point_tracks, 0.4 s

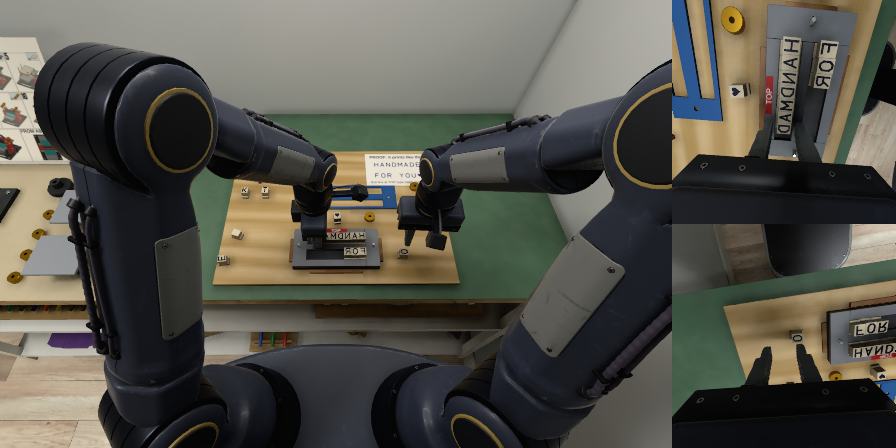R 172 33 686, 1 54 84, -100 -4 3, 33. L -41 26 728, 0 54 84, 0 84 -54, 30. Base. Head 0 58. Camera 1497, 0 -54 -84
0: (431.5, 205.3, 0.585)
1: (430.5, 239.5, 0.686)
2: (404.9, 238.4, 0.687)
10: (313.2, 202.6, 0.627)
11: (316.0, 244.6, 0.715)
12: (316.7, 225.2, 0.742)
base: (0.000, 0.000, 0.000)
head: (0.000, 1.004)

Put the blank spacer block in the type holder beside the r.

0: (431.5, 205.3, 0.585)
1: (430.5, 239.5, 0.685)
2: (404.9, 238.4, 0.687)
10: (301.2, 194.2, 0.609)
11: (303.0, 238.8, 0.696)
12: (309.1, 218.3, 0.724)
